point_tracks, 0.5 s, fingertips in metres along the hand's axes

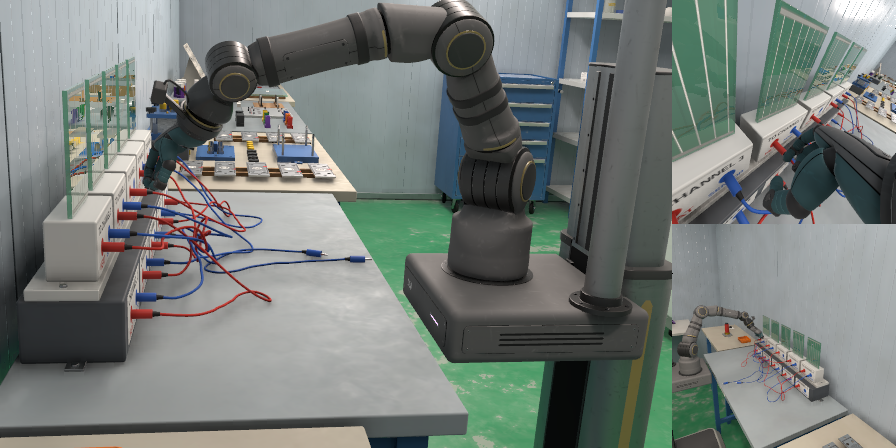R -267 -47 1088, -36 93 -4, -46 -14 88, 13, tips 14 22 91, 14 57 92, 5 37 61. Base. Camera 439, 5 -96 -26
0: (179.9, 112.8, 1.093)
1: (151.5, 191.3, 1.073)
2: (145.9, 189.0, 1.102)
3 thumb: (0.014, 0.022, 0.091)
4 index: (0.014, 0.057, 0.092)
5 middle: (0.005, 0.037, 0.061)
base: (0.000, 0.000, 0.000)

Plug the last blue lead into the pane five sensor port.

0: (191.3, 78.7, 1.179)
1: (205.1, 151.2, 1.152)
2: (189.7, 155.9, 1.170)
5 middle: (0.005, 0.037, 0.062)
